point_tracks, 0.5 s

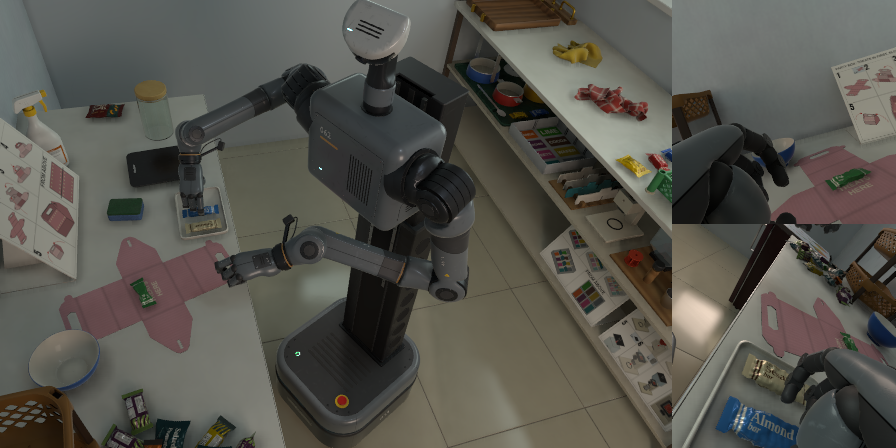R -410 -52 1627, -7 68 73, 7 73 -68, 25, tips 17 17 107, 27 75 109, 6 44 75, -13 41 66. L -257 122 1324, -60 43 68, 74 -4 68, 13, tips 18 -26 107, 26 -67 109, 6 -44 75, -13 -41 67. Base. Camera 1209, 7 -68 -73
0: (193.5, 175.9, 1.540)
1: (199.2, 200.3, 1.643)
2: (197.7, 211.0, 1.612)
3: (0.017, 0.017, 0.107)
4: (0.027, 0.075, 0.109)
5: (0.006, 0.044, 0.075)
6: (-0.013, 0.041, 0.066)
10: (254.4, 254.0, 1.243)
11: (235.5, 272.4, 1.335)
12: (224.0, 273.7, 1.313)
13: (0.018, -0.026, 0.107)
14: (0.026, -0.067, 0.109)
15: (0.006, -0.044, 0.075)
16: (-0.013, -0.041, 0.067)
base: (0.000, 0.000, 0.000)

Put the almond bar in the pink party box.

0: (194.7, 182.4, 1.558)
1: (200.1, 206.1, 1.661)
2: (198.7, 216.9, 1.630)
4: (0.026, 0.075, 0.109)
6: (-0.013, 0.041, 0.067)
10: (254.4, 254.2, 1.242)
11: (235.6, 272.6, 1.335)
12: (224.0, 273.9, 1.312)
13: (0.017, -0.026, 0.107)
14: (0.026, -0.066, 0.109)
16: (-0.013, -0.040, 0.067)
